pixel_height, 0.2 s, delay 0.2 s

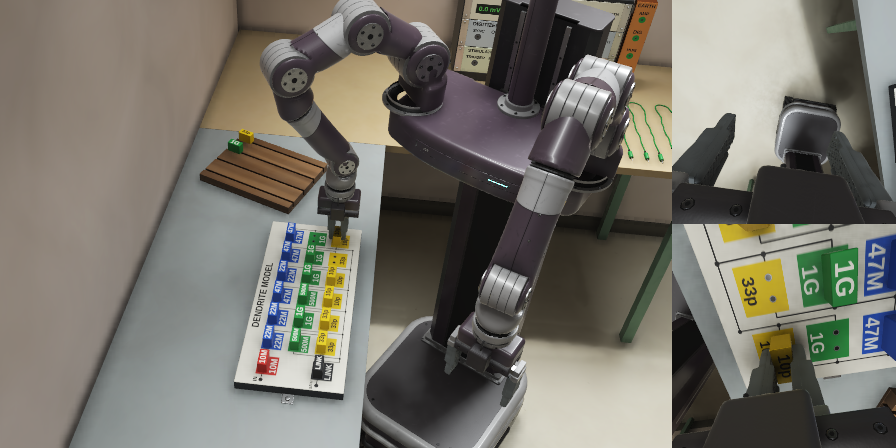R 56 1219 1308, 1 100 1, -100 1 10, 18. L 281 1023 748, 0 100 0, -80 0 60, 94. Base. Camera 1270, 3 67 74, 100 -4 0

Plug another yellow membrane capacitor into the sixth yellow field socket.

R336235041500500500482 L478379247500500500500 B500500500
